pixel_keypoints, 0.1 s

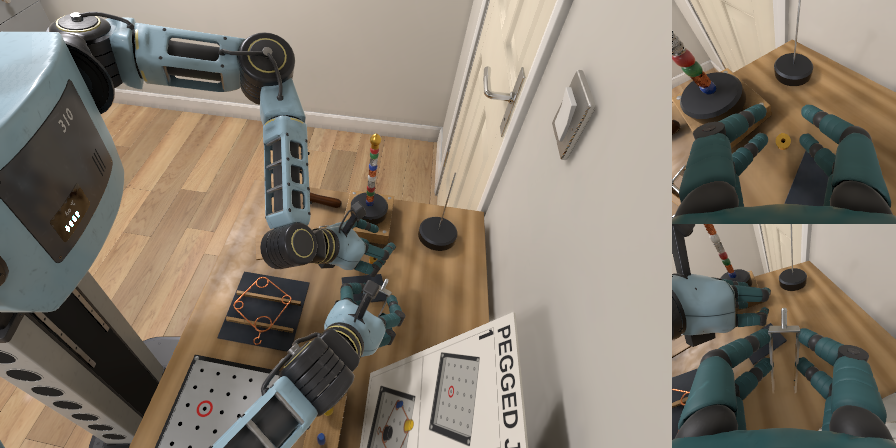R 64 132 692, 39 -22 89, 85 45 -27, 24, tips 19 -20 130, 19 21 131, -19 21 131, -19 -20 130. L 78 41 814, 69 3 72, 55 64 -54, 36, tips 19 26 131, 19 -26 131, -19 -26 131, -19 26 131. Base. Camera 699, 1 -65 -76

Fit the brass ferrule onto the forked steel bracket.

R511666500530610497545624503t500526488i500458474m500458474r500540475 L496532503549546501530515505t500500500i500500500m500500500r500500500 B500500500
